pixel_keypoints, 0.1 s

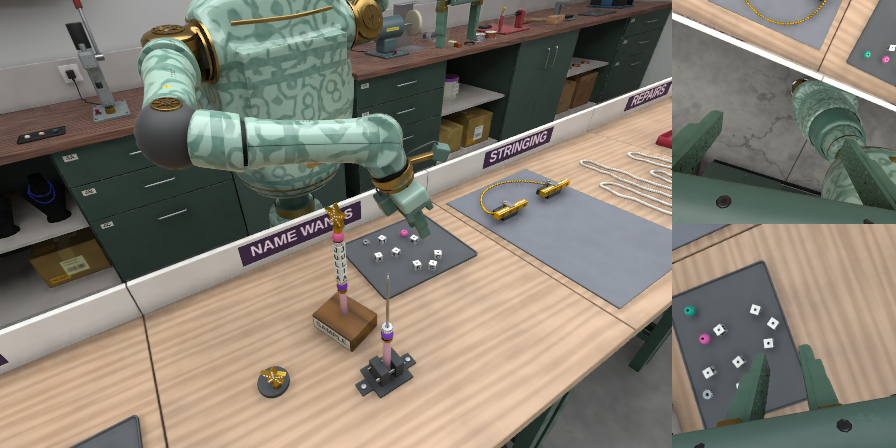R 155 3 682, 45 63 64, 36 53 -77, 29. L 288 -445 868, 7 81 59, -77 41 -48, 110. Base. Camera 564, -7 -81 -59

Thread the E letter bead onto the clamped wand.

R558453572573504562586524565 L625138500 B500500500
